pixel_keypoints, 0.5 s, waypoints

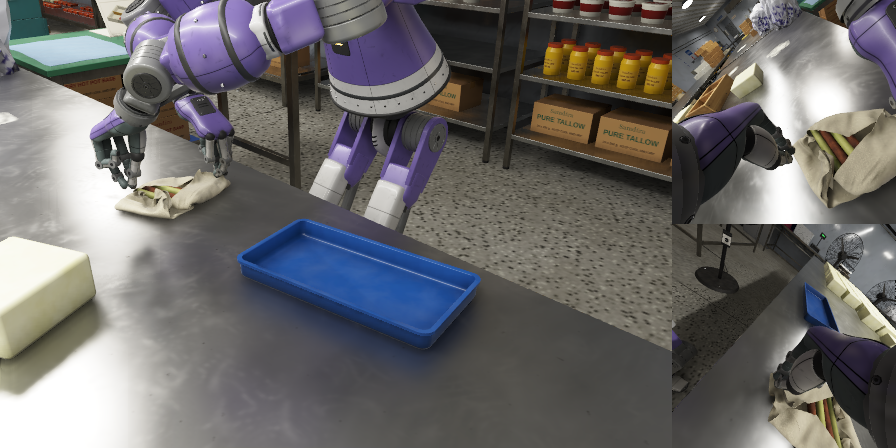R -216 -102 1143, 1 89 45, 69 32 -65, 0, tips 16 40 125, 23 48 125, 8 47 125, -10 43 55. L -343 -74 1019, -1 89 46, 85 24 -46, 0, tips 14 -41 124, 24 -50 126, 7 -51 125, -10 -40 64. Base. Camera 466, 0 -89 -46

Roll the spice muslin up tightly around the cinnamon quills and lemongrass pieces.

R378323500381415500387419500t502520492i498492497m498492496r500498501 L286329501320432506285429509t500525500i500473500m500475500r500500502
